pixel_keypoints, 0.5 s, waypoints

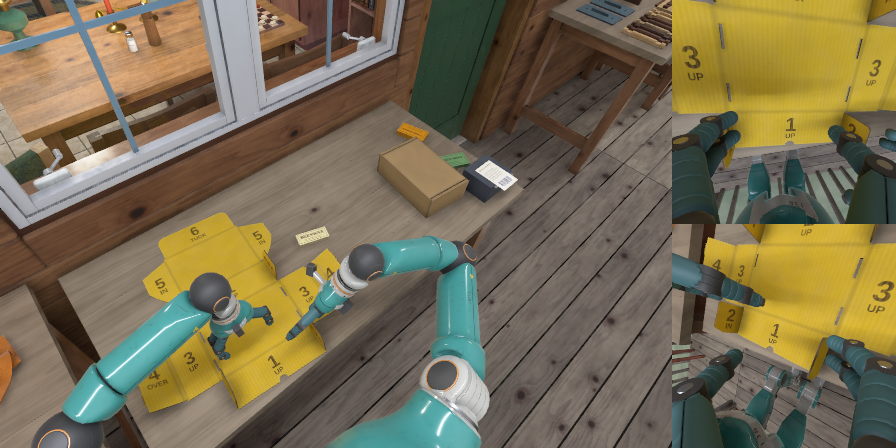R -70 222 945, -56 63 54, 46 -31 83, 93, tips 0 -55 146, 12 54 147, -12 55 147. L -201 250 932, 9 55 83, 82 -51 25, 99, tips 0 58 145, 12 -58 146, -12 -57 147. Base. Camera 1006, 4 -62 -79

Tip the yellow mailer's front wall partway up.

R511596515467661493478611505t500500500i500500500m500500500 L405599538436617537387658519t500500501i500500500m500500500 B500500500
